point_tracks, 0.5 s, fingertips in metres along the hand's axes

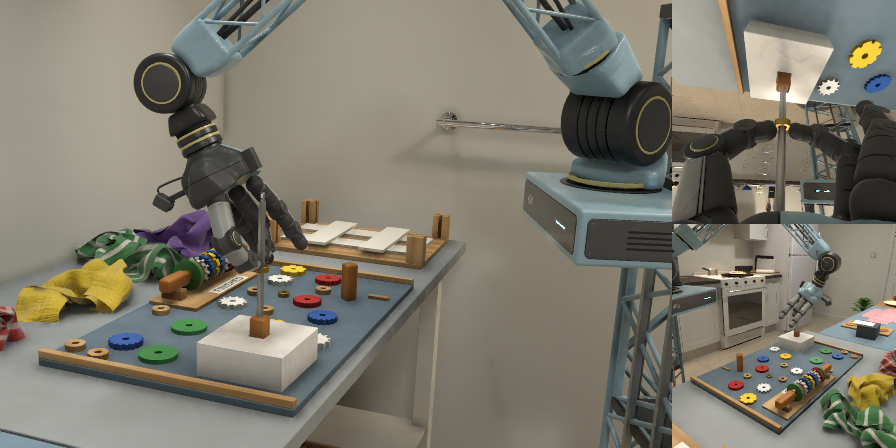R -106 56 1103, 43 90 9, 23 -21 95, 14, tips 0 -21 158, 30 101 173, 0 16 160, -30 100 174. Camera 1243, 4 -98 -22
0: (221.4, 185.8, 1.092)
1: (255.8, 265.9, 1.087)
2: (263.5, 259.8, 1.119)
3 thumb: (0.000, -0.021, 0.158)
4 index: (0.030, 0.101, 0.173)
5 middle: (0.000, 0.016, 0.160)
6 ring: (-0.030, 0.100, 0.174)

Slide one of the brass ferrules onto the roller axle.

0: (219.6, 229.6, 1.107)
1: (256.2, 306.8, 1.107)
2: (260.8, 302.6, 1.126)
3 thumb: (0.000, -0.018, 0.157)
5 middle: (0.000, 0.011, 0.158)
6 ring: (-0.030, 0.101, 0.173)
